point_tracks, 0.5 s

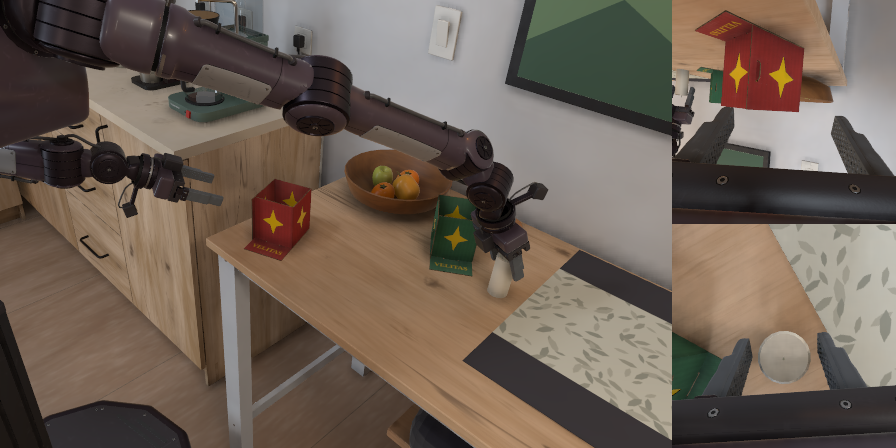R 334 78 1068, 34 68 65, 38 53 -76, 59. L -260 -74 1141, 83 20 53, -36 -53 77, 88. Base. Camera 1515, 7 -83 -55
0: (496.5, 220.6, 0.991)
1: (493.5, 251.2, 1.098)
2: (518.3, 274.7, 1.038)
10: (153.4, 173.2, 1.077)
11: (206.2, 175.6, 1.182)
12: (215.8, 200.3, 1.099)
base: (0.000, 0.000, 0.000)

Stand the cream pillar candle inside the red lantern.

0: (495.7, 221.1, 0.991)
1: (497.5, 255.7, 1.087)
2: (513.0, 270.4, 1.050)
10: (153.4, 173.1, 1.077)
11: (206.1, 175.5, 1.182)
12: (215.8, 200.2, 1.099)
